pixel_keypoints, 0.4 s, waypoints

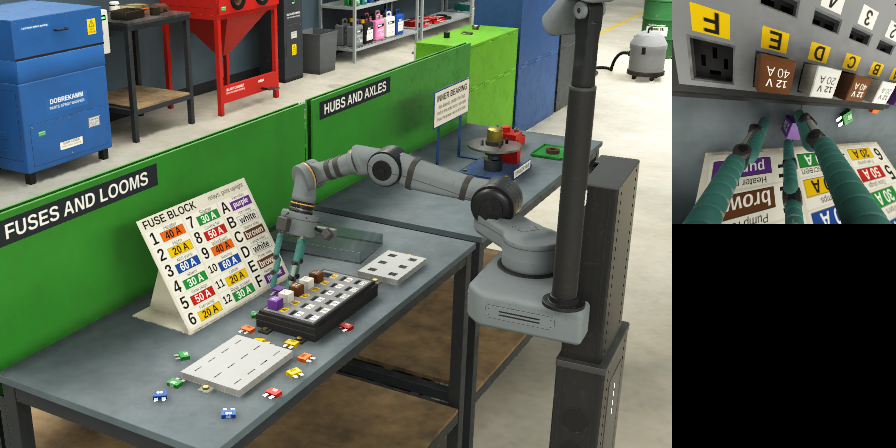R -136 162 2521, -22 97 7, 39 15 -91, 45. Base. Camera 1875, 0 -94 -35

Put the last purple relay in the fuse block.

R458526500447589493449592509 B500500500
